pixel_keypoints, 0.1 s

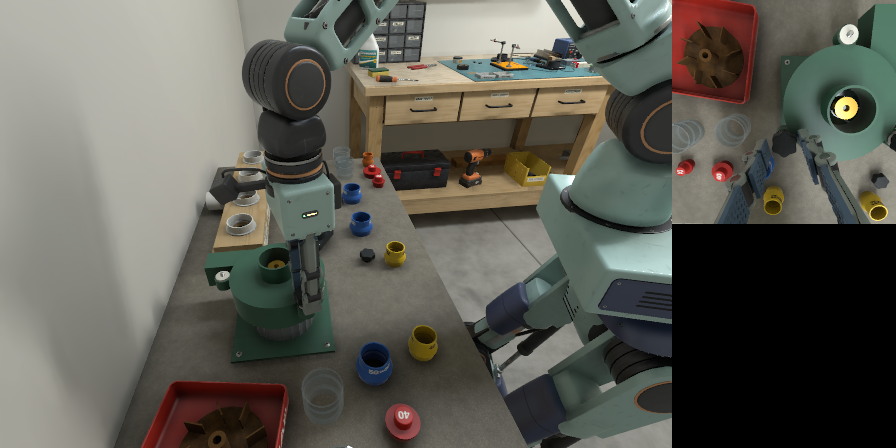R -43 91 499, 2 83 56, -38 -52 77, 40. Base. Camera 505, -2 -82 -57

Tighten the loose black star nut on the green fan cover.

R463488501476615501463573501 B500500500
